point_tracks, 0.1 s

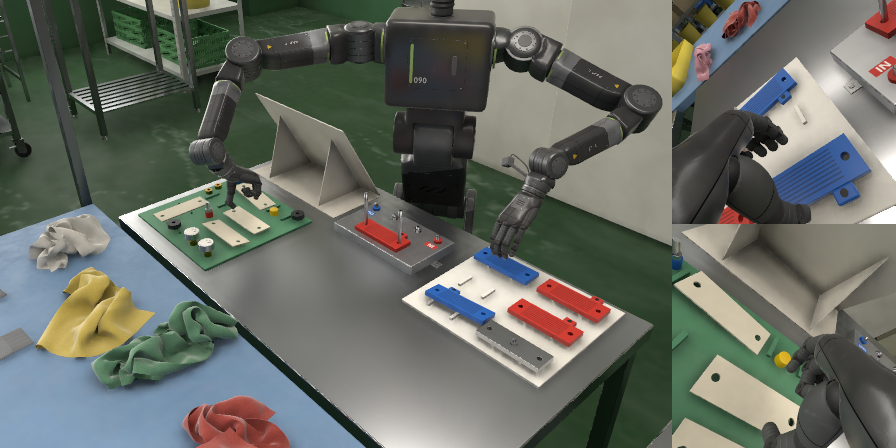R -258 -62 1809, 2 85 52, 75 -36 55, 41, tips 15 8 117, 15 85 117, 6 43 74, -10 40 66, -22 39 60. L 427 51 1591, 2 85 53, 75 -36 55, 71, tips 15 -4 125, 21 -90 126, 4 -90 125, -13 -90 122, -27 -88 109. Base. Camera 968, -2 -85 -52
0: (239.8, 163.0, 1.746)
1: (234.9, 204.7, 1.792)
2: (252.7, 197.5, 1.825)
3: (0.015, 0.008, 0.117)
4: (0.015, 0.085, 0.117)
5: (0.006, 0.043, 0.074)
6: (-0.010, 0.040, 0.066)
7: (-0.022, 0.039, 0.060)
10: (512.1, 201.7, 1.528)
11: (517.0, 236.6, 1.616)
12: (494.8, 250.4, 1.566)
13: (0.015, -0.004, 0.125)
14: (0.021, -0.090, 0.126)
15: (0.004, -0.090, 0.125)
16: (-0.013, -0.090, 0.122)
17: (-0.027, -0.088, 0.109)
base: (0.000, 0.000, 0.000)

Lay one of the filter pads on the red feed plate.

0: (240.1, 164.9, 1.749)
1: (235.2, 206.5, 1.795)
2: (253.0, 199.3, 1.829)
7: (-0.021, 0.039, 0.060)
10: (512.1, 201.4, 1.528)
11: (517.1, 236.4, 1.616)
12: (494.8, 250.2, 1.566)
13: (0.015, -0.003, 0.124)
15: (0.004, -0.090, 0.126)
17: (-0.028, -0.092, 0.108)
